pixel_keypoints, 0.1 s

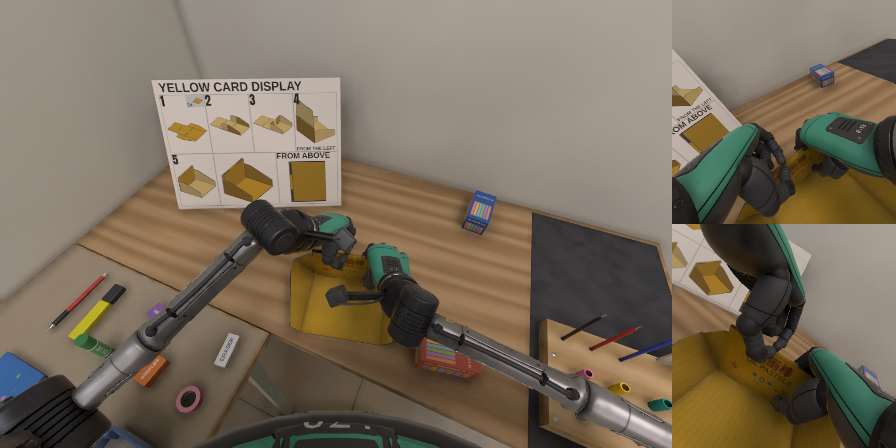R 62 102 615, -18 39 90, 8 -91 41, 8, tips 16 34 124, 21 57 126, 4 56 125, -13 55 121, -28 54 110. L 20 66 583, 28 69 66, -41 71 -57, 0, tips 19 -36 106, 20 -53 103, 7 -44 67, -10 -41 60, -21 -41 54. Base. Head 0 49. Camera 575, 0 -63 -78

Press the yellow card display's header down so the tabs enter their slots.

R548546502529579503529564499t500501500i500498499m500500500r500500500l500500500 L491487510507558507511546507t500491496i500504501m499500499r500499500l501500500 B500500500
